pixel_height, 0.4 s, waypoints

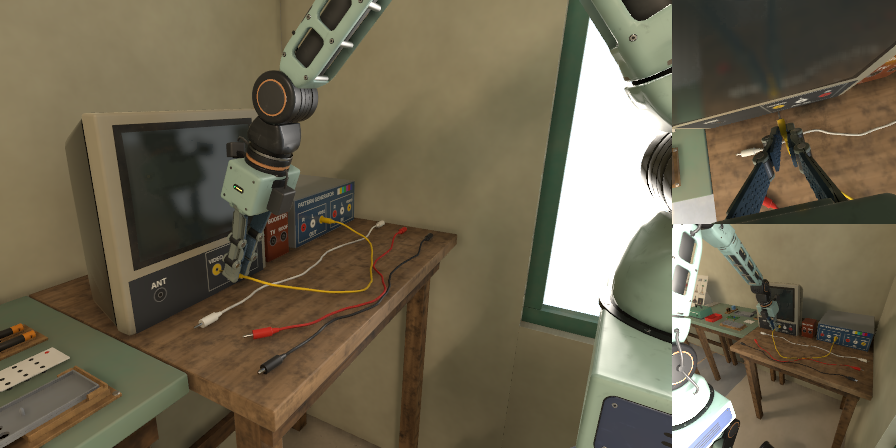R -157 259 620, -33 93 18, 51 1 86, 11. Camera 318, 0 29 96, 100 0 0

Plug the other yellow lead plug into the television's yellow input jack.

R231263060500500500489
